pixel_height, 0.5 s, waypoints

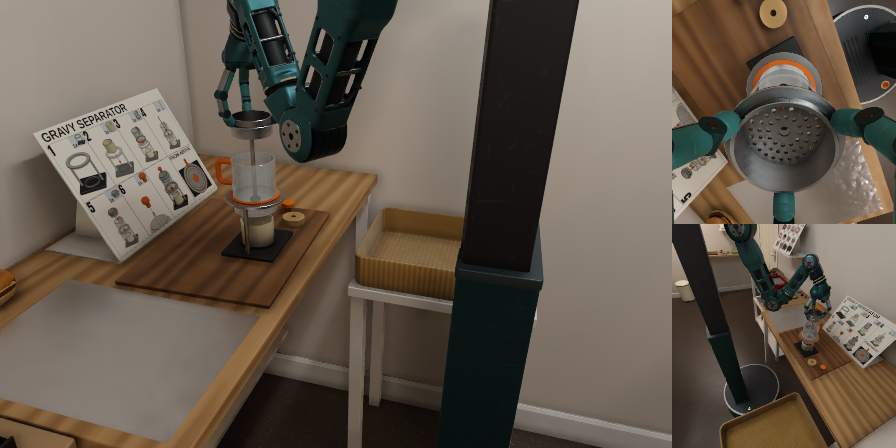R -165 290 1078, 0 100 0, 30 0 -95, 78, tips 0 -45 152, 42 24 152, -42 24 152. Base. Camera 589, 0 44 90, 100 -1 0

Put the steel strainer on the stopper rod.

R250119288500500500485t500513497i483490496m517490497 B500500500
